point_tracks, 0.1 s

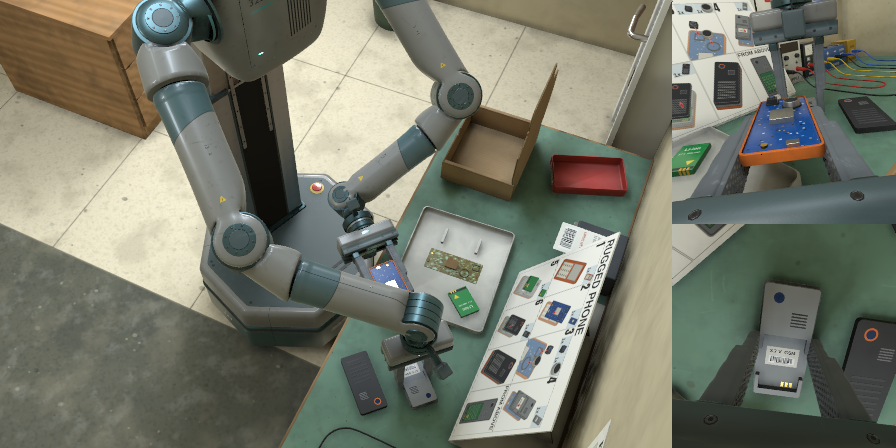R 158 306 1488, 4 56 83, -94 29 -15, 52. L 124 149 1541, 39 79 -48, -92 34 -18, 57. Camera 1428, -4 -56 -83
0: (415.5, 348.8, 1.388)
1: (428.9, 367.4, 1.493)
2: (396.0, 378.8, 1.482)
10: (370.3, 248.0, 1.599)
11: (376.8, 300.3, 1.534)
12: (410.1, 287.3, 1.548)

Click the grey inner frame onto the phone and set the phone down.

0: (416.1, 345.4, 1.376)
1: (427.3, 365.2, 1.480)
2: (398.7, 375.1, 1.471)
10: (370.4, 248.0, 1.599)
11: (379.1, 299.5, 1.535)
12: (408.0, 288.1, 1.547)
